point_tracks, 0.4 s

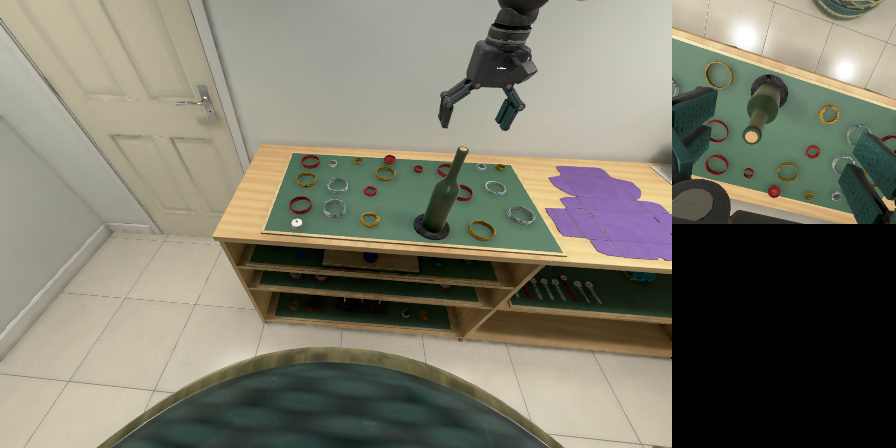R 295 -218 565, 0 67 74, -100 -6 6, 112. Base. Camera 688, 0 -67 -74
0: (495.9, 60.5, 0.476)
1: (501.8, 124.2, 0.562)
2: (439.7, 121.8, 0.569)
base: (0.000, 0.000, 0.000)

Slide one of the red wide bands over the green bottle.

0: (490.2, 61.0, 0.482)
1: (495.1, 124.7, 0.569)
2: (434.2, 120.4, 0.575)
